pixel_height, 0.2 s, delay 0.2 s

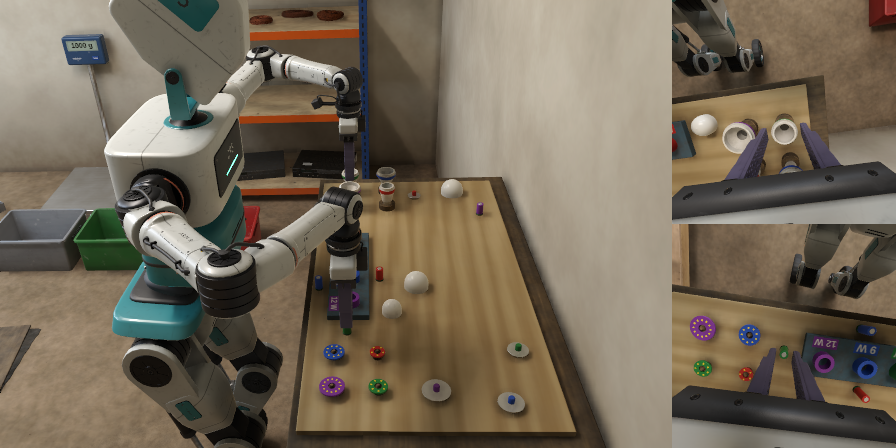R -14 841 989, 0 100 0, 4 0 100, 30. L 5 815 1577, -1 100 0, 4 0 100, 60. Base. Camera 900, -2 53 85, 100 4 0

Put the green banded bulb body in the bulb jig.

R345318050500500500500 L349173074500500500500 B500500500
